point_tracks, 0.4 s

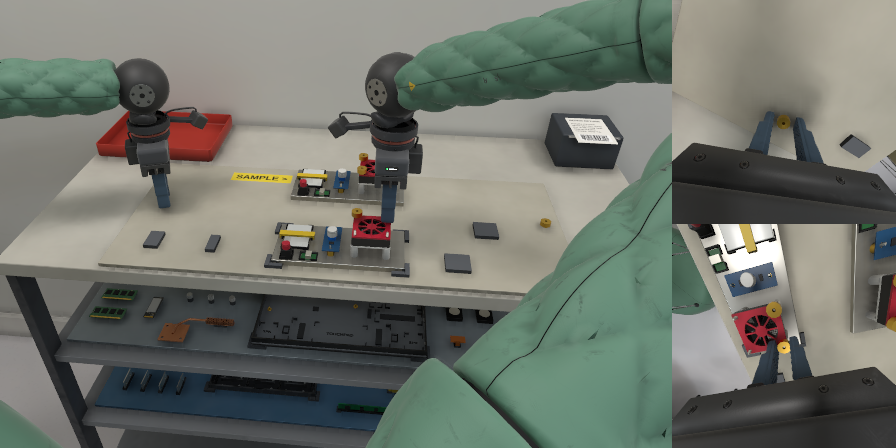R 83 -22 891, -1 82 57, 10 -57 82, 17. L -316 -52 1017, 0 82 57, 27 55 -79, 28. Camera 569, 1 -82 -58
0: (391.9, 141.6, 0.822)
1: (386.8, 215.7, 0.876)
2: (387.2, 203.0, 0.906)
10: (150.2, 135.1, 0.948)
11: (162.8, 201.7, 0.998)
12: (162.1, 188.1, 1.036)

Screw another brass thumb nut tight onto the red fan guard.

0: (392.4, 141.1, 0.822)
1: (383.8, 212.8, 0.881)
2: (390.9, 204.9, 0.900)
10: (150.1, 135.2, 0.949)
11: (162.6, 201.7, 0.998)
12: (162.0, 188.2, 1.037)
